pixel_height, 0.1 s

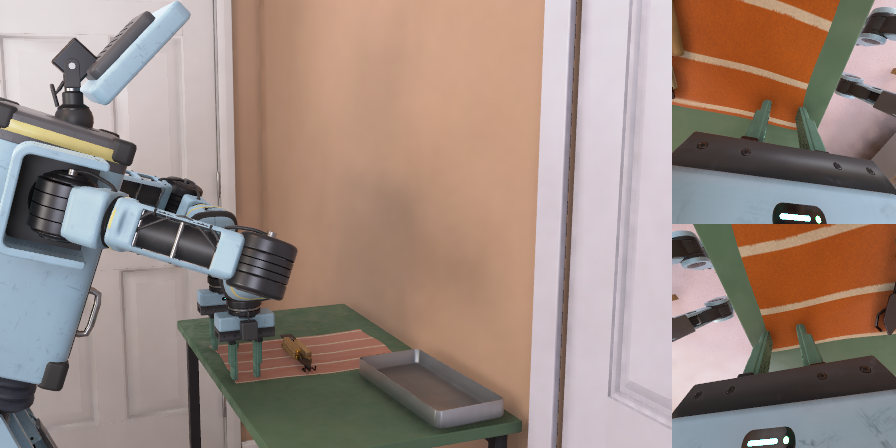R -181 566 1589, 0 100 0, 94 0 34, 35. L -245 566 1773, 0 100 -1, -94 0 -33, 35. Base. Camera 579, 0 17 99, 100 0 0

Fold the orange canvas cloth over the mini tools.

R245371011500500500490 L225343010500500500490
